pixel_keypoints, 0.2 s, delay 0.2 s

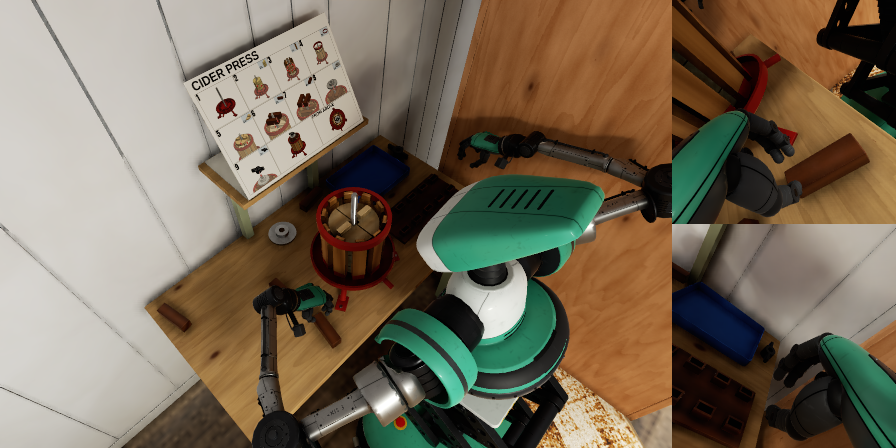R 424 -206 1338, -18 41 89, -67 -71 19, 28, tips 15 25 124, 24 68 125, 6 68 125, -10 40 66, -22 39 59. L -48 258 1188, 11 61 79, -81 52 -28, 28, tips 15 -26 124, 24 -68 125, 6 -68 125, -10 -40 66, -21 -39 60. Base. Camera 1168, -1 -60 -80

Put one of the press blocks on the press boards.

R649370500636413499624395501t500500500i500500500m500499500r500500500l500500499 L477611517474650514492630518t500509500i500491500m500491500r500500500l500500499
